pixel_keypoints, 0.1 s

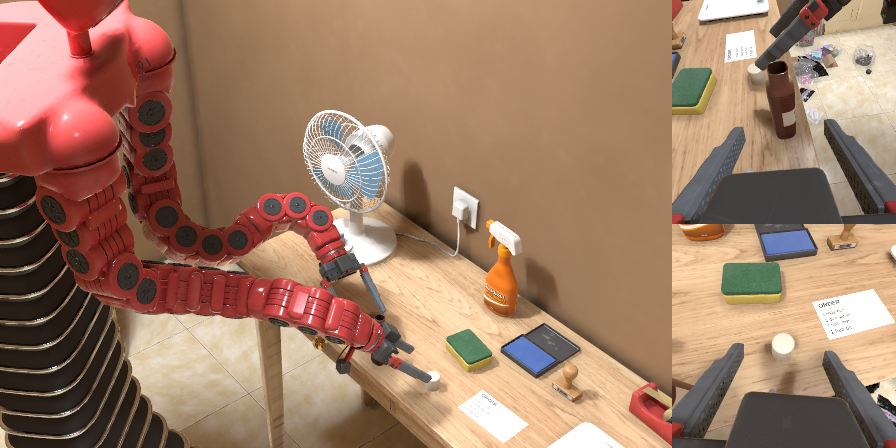R 167 289 1935, 68 43 59, 32 55 -77, 80. L 62 201 2043, 46 86 -23, -84 33 -43, 80. Camera 1447, -2 -81 -58

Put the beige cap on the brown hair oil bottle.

R541682505570690504588737504 L502572504
